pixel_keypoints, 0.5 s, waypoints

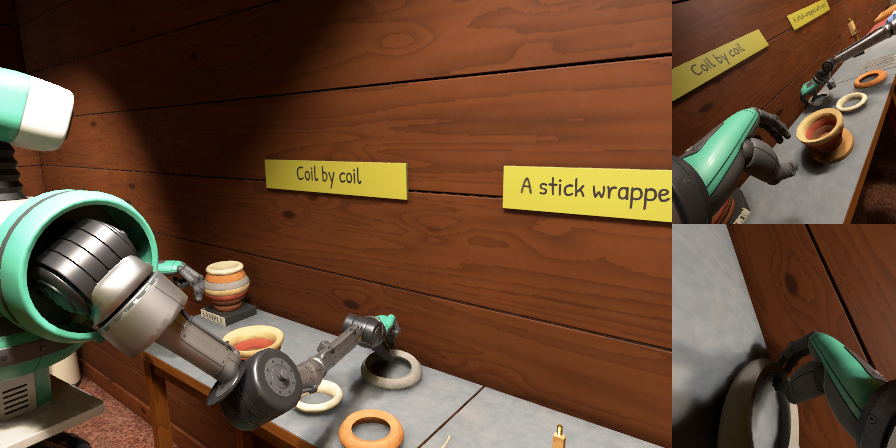R 128 310 1193, 48 74 48, -4 -53 85, 13, tips 16 33 124, 23 62 125, 5 60 123, -9 40 58, -21 41 53. L -356 186 1188, 52 84 16, -85 53 -3, 36, tips 15 -21 124, 24 -72 126, 7 -72 125, -10 -41 65, -21 -39 59. Base. Camera 584, -4 -98 -20

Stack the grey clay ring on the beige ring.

R528630497551682501550673492t502526489i498486495m500491496r499502498l500501498 L325552500t500500500r500500500l500500500 B500500500
